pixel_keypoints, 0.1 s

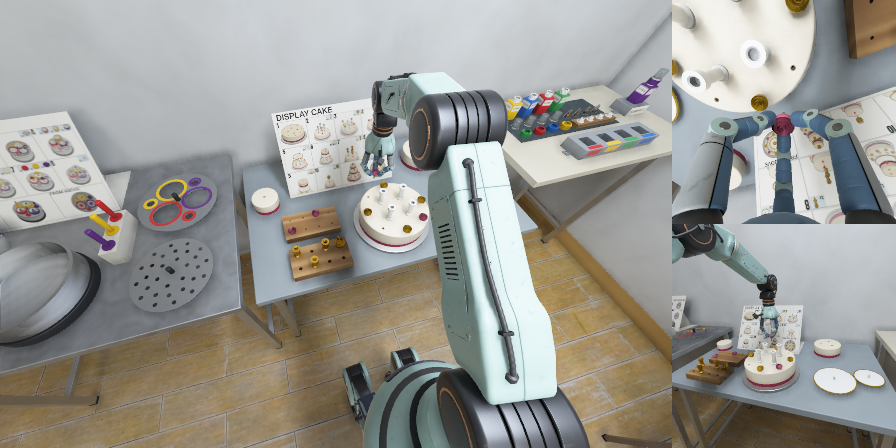R 132 -180 847, 0 58 82, -81 -48 33, 20, tips 0 -19 146, 15 8 146, -16 9 146. Base. Camera 746, 0 -57 -82

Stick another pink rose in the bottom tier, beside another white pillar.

R560377504556423506550419501t500509496i487492493m513493493 B500500500
